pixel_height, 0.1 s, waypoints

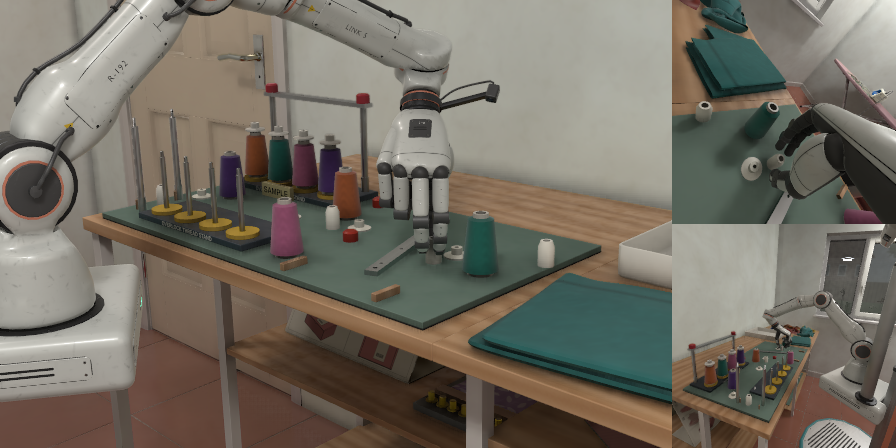R 134 412 1335, 0 100 0, -16 0 -99, 36, tips 21 38 176, 34 95 178, 9 95 178, -14 57 94, -30 56 85. Base. Camera 466, -1 28 96, 100 3 0

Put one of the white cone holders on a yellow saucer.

R431238049500500500499t500500500i500500500m500500500r500501500l501500500 B500500500
